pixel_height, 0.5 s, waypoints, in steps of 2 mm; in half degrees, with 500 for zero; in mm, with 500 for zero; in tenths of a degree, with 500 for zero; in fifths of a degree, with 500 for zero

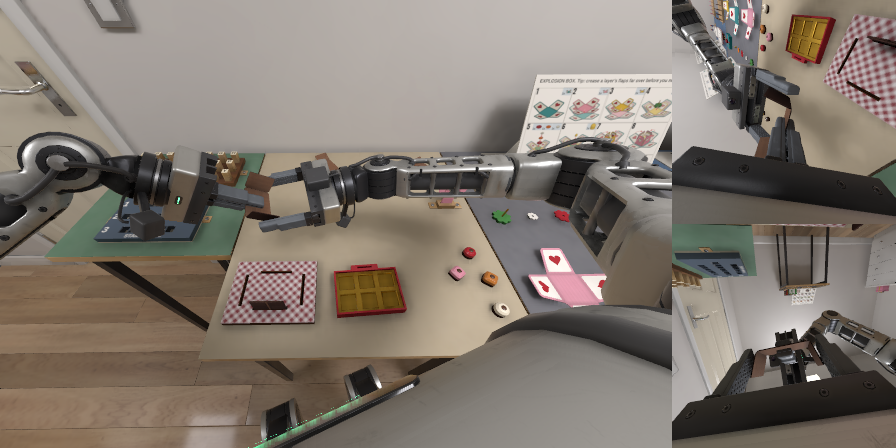R -122 275 277, -97 7 -22, 23 15 -96, 84. L -138 271 273, 77 58 28, -60 80 -2, 1. Base. Head -20 50. Camera 1266, 0 77 64, 100 0 0

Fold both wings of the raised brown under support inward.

R265191510500500500468 L254203497500500500499 B500500500 E501500
